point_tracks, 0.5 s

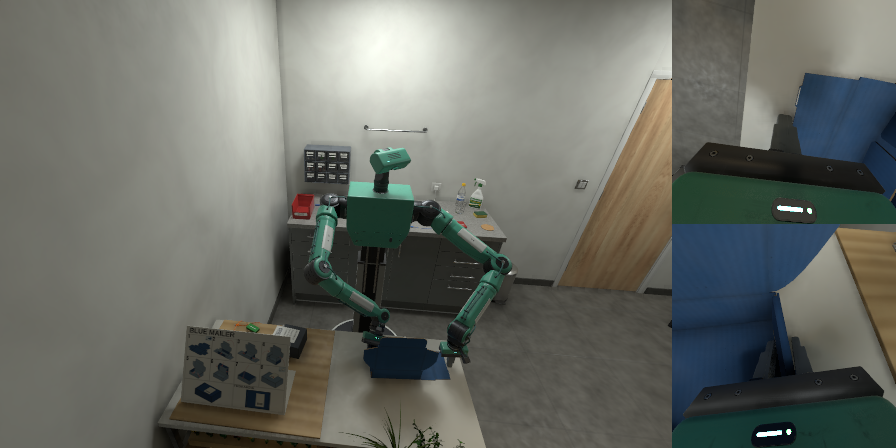R 154 618 1391, -24 94 -25, -96 -26 -6, 23. L 515 636 1408, -1 88 48, -100 -2 2, 0. Base. Camera 2122, 2 -87 -49
0: (375.0, 333.4, 1.421)
1: (374.0, 362.0, 1.392)
2: (364.8, 359.7, 1.390)
10: (453.5, 344.8, 1.350)
11: (446.3, 362.9, 1.408)
12: (450.7, 363.0, 1.407)
base: (0.000, 0.000, 0.000)

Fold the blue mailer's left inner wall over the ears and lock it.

0: (375.5, 334.8, 1.428)
1: (373.9, 363.3, 1.396)
2: (365.3, 361.0, 1.394)
10: (451.4, 341.9, 1.342)
11: (443.9, 360.0, 1.400)
12: (448.4, 360.2, 1.400)
